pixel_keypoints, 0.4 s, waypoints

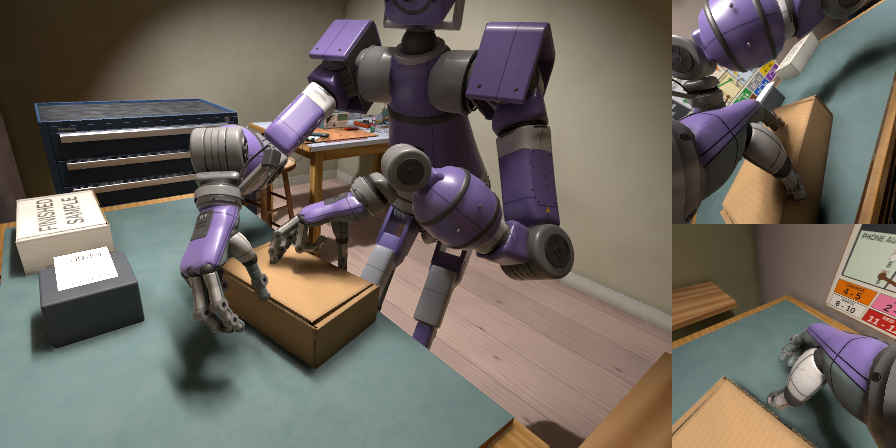R -119 111 519, 40 87 27, -42 44 -79, 51, tips 15 12 125, 24 77 125, 6 78 125, -10 41 65. L -43 65 665, -25 93 26, 97 24 9, 96, tips 15 9 123, 23 -104 125, 6 -107 126, -10 -40 66. Base. Camera 419, 5 -91 -41

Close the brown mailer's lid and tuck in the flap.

R362507493421604490390650496t500504499r500500500 L487459502507569501441550505t497498500i501497499m502505501r500500500 B500500500
